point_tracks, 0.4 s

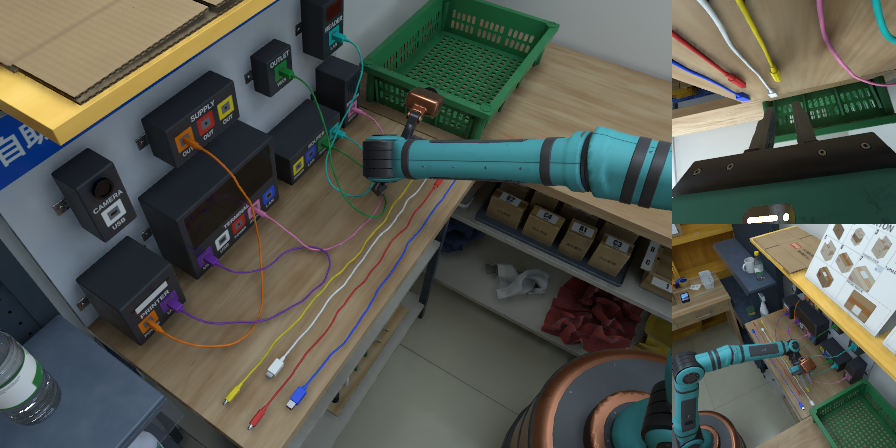R 194 -159 1212, 45 -15 88, -83 -44 35, 25. Camera 906, 0 -63 -78
0: (402.0, 155.4, 1.106)
1: (428.6, 157.3, 1.204)
2: (411.4, 149.6, 1.220)

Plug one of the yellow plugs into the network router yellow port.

0: (400.5, 165.1, 1.124)
1: (426.4, 166.1, 1.222)
2: (411.0, 159.0, 1.237)
